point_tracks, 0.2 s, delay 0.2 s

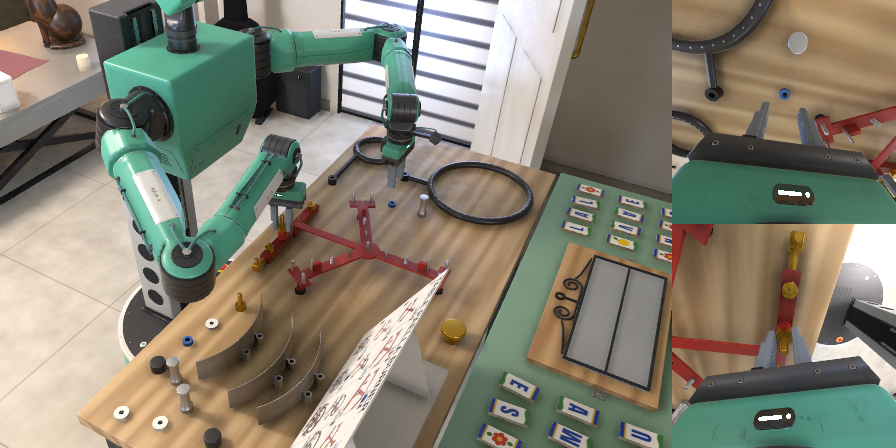R -132 3 1509, -3 79 61, -98 -14 12, 22. L 159 -122 1640, -3 79 62, -47 53 -70, 42. Base. Camera 1006, 3 -78 -62
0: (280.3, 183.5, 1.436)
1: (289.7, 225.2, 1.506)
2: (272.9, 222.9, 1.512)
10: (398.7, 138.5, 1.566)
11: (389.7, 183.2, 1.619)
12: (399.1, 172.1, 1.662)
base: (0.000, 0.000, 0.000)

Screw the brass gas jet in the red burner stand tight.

0: (280.6, 183.2, 1.436)
1: (291.9, 225.1, 1.507)
2: (271.2, 222.3, 1.513)
10: (398.7, 138.5, 1.566)
11: (389.8, 183.2, 1.619)
12: (399.2, 172.1, 1.662)
